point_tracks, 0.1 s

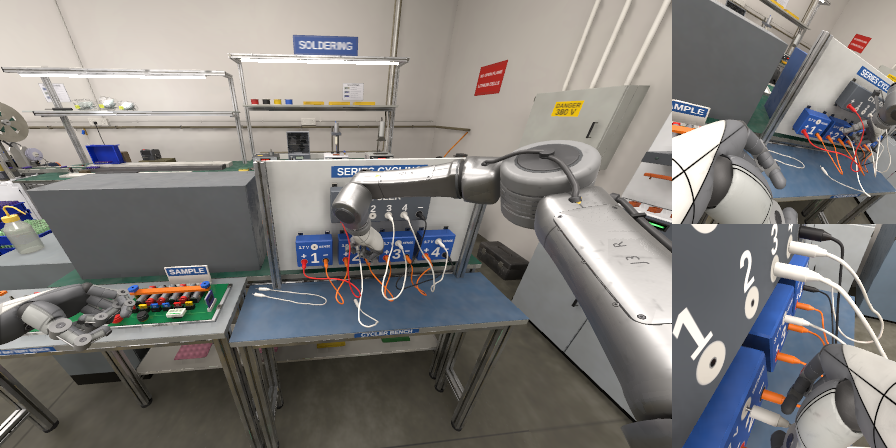R 71 93 707, -33 59 74, 94 28 20, 9, tips 17 33 122, 18 69 124, 7 47 78, -11 43 69. L -368 168 378, 88 44 17, 0 36 -93, 11, tips 17 -31 122, 18 -70 123, 7 -47 80, -11 -43 71. Base. Camera 1340, 0 -90 -44
0: (375.1, 231.4, 0.618)
1: (353.2, 251.4, 0.704)
2: (361.5, 253.8, 0.710)
3: (0.017, 0.033, 0.122)
4: (0.018, 0.069, 0.124)
5: (0.007, 0.047, 0.078)
6: (-0.011, 0.043, 0.069)
10: (39.1, 295.2, 0.358)
11: (108.8, 329.9, 0.364)
12: (125.4, 315.8, 0.393)
13: (0.017, -0.031, 0.122)
14: (0.018, -0.070, 0.123)
15: (0.007, -0.047, 0.080)
16: (-0.011, -0.043, 0.071)
base: (0.000, 0.000, 0.000)

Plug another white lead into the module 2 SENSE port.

0: (375.2, 231.6, 0.618)
1: (353.4, 251.5, 0.704)
2: (361.3, 253.7, 0.709)
3: (0.017, 0.035, 0.122)
4: (0.019, 0.066, 0.124)
5: (0.007, 0.047, 0.080)
6: (-0.011, 0.043, 0.072)
10: (39.2, 295.2, 0.359)
11: (109.0, 329.8, 0.364)
12: (125.4, 315.8, 0.393)
13: (0.016, -0.032, 0.122)
15: (0.007, -0.047, 0.081)
